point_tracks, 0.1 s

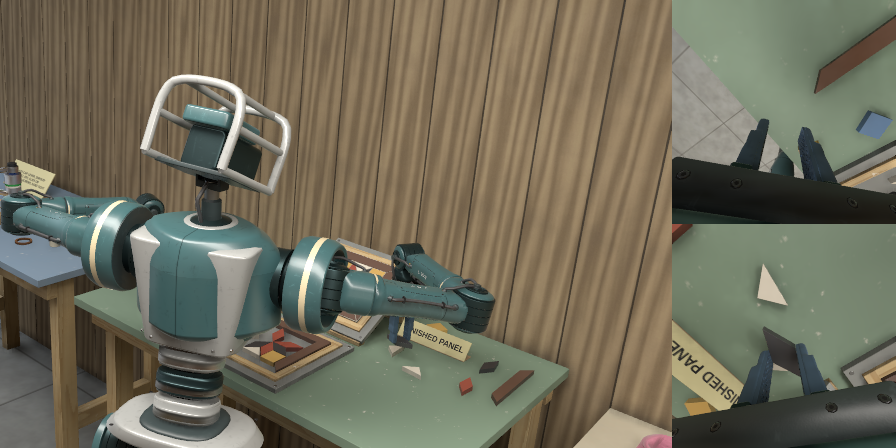R 156 273 1910, -7 94 32, -89 8 -45, 29. L -476 157 2003, -8 94 32, 100 6 6, 36. Base. Camera 923, 8 -94 -32
0: (404.1, 290.0, 1.871)
1: (407.6, 333.7, 1.921)
2: (390.4, 336.6, 1.899)
10: (148.4, 240.3, 1.964)
11: (159.5, 285.0, 2.004)
12: (137.2, 283.8, 2.001)
base: (0.000, 0.000, 0.000)

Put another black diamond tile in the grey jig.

0: (380.1, 287.2, 1.878)
1: (383.7, 331.3, 1.925)
2: (366.7, 333.4, 1.907)
